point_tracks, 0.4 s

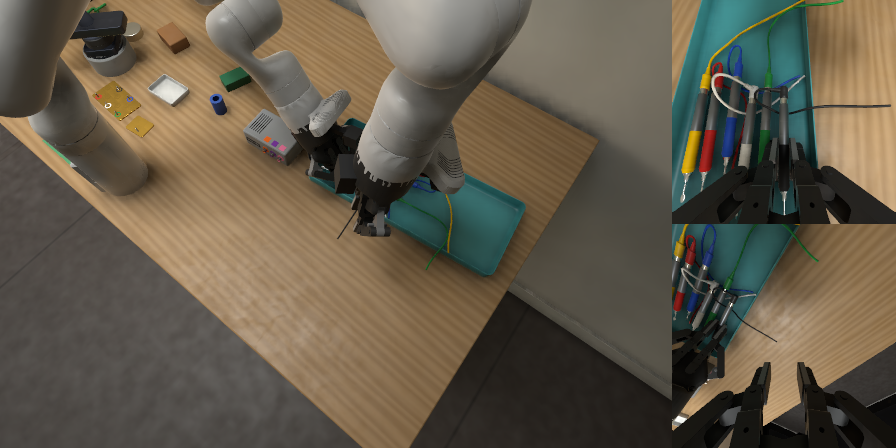R 38 -17 535, -15 40 90, 6 91 -40, 30. L 20 -94 716, 48 61 64, -54 77 -33, 11. Camera 654, -2 -40 -92
0: (384.3, 165.6, 0.427)
1: (360.0, 195.6, 0.545)
2: (363.1, 227.0, 0.525)
10: (313.5, 125.7, 0.640)
11: (341.3, 179.8, 0.711)
12: (349.9, 168.1, 0.721)

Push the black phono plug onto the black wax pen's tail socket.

0: (384.2, 165.6, 0.427)
1: (360.0, 195.6, 0.545)
2: (363.0, 227.0, 0.525)
10: (313.0, 125.9, 0.641)
11: (338.7, 182.9, 0.710)
12: (351.4, 165.5, 0.725)
